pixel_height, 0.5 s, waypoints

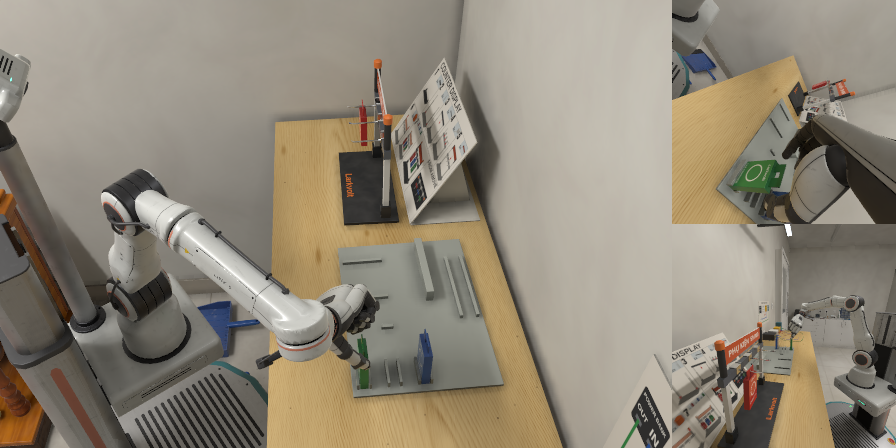R 15 1035 751, 48 87 5, -8 -1 100, 44, tips 22 21 176, 21 112 178, 9 61 105, -14 57 94, -30 55 85. Base. Camera 1168, -2 68 73, 100 3 0

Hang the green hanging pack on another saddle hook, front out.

R359350104499499500501t500500500i500500500m500500500r500500500l500500499 B500500500
